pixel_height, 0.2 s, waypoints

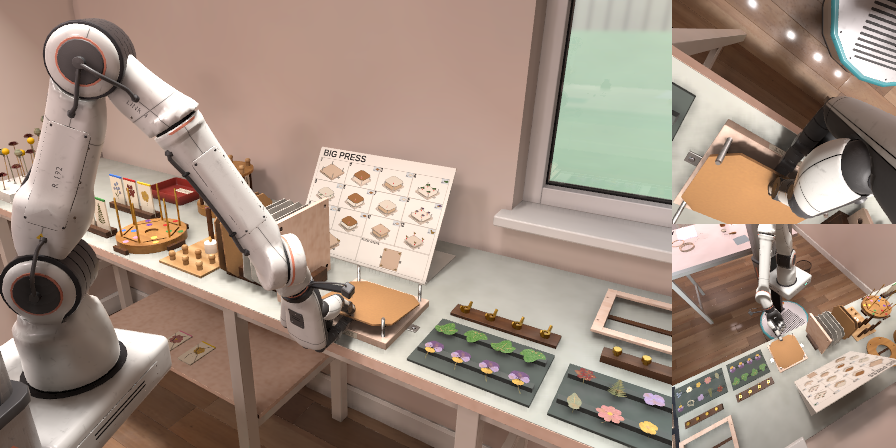R 10 618 954, 52 33 79, -27 94 -21, 0, tips 22 56 176, 23 75 178, 9 64 89, -15 61 80, -31 60 72. Base. Camera 664, -1 39 92, 100 2 0

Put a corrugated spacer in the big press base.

R346314045500500500500t503511497i502489496m500499500r500500500l501500500
